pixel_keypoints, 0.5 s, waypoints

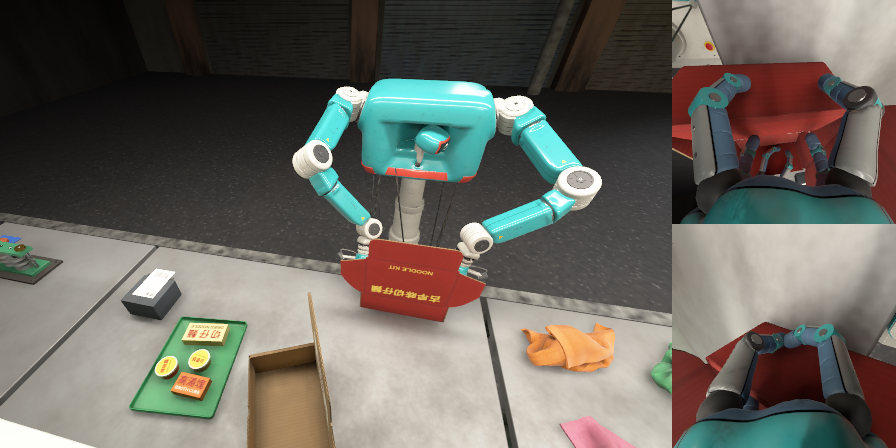R 89 224 1018, -10 99 11, 82 2 57, 10, tips 0 -3 121, 8 0 114, 0 21 119, -19 0 121. L 332 212 957, -31 81 51, 54 59 -61, 94, tips 0 54 123, 53 0 123, 0 -54 123, -48 0 123. Base. Camera 1619, -1 -78 -62

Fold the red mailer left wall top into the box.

R529545502523597503527596497t500524479i490500493m499483491r536488469 L615556515613616506590590499t500493500i499500500m500506500r509500500
